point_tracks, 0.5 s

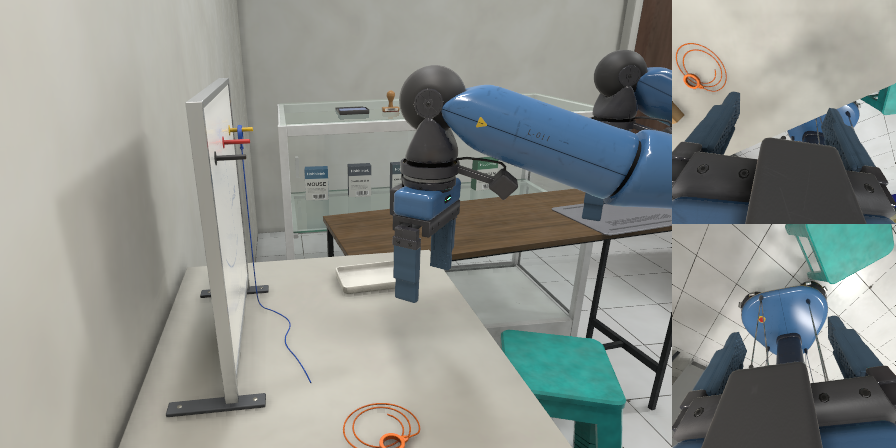R 466 -35 875, 2 93 36, 56 -31 77, 94. L 116 66 641, 3 93 36, 56 -31 77, 94. Base. Camera 426, -3 -93 -36
0: (607.7, 136.5, 0.832)
1: (590.7, 212.8, 0.832)
2: (600.7, 195.0, 0.919)
10: (427.8, 185.0, 0.598)
11: (441.3, 257.2, 0.685)
12: (404.1, 291.3, 0.597)
base: (0.000, 0.000, 0.000)

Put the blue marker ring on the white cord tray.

0: (607.3, 136.6, 0.833)
1: (590.3, 212.8, 0.832)
2: (600.4, 195.1, 0.919)
10: (427.3, 185.3, 0.599)
11: (440.8, 257.4, 0.685)
12: (403.7, 291.4, 0.598)
base: (0.009, -0.003, 0.000)
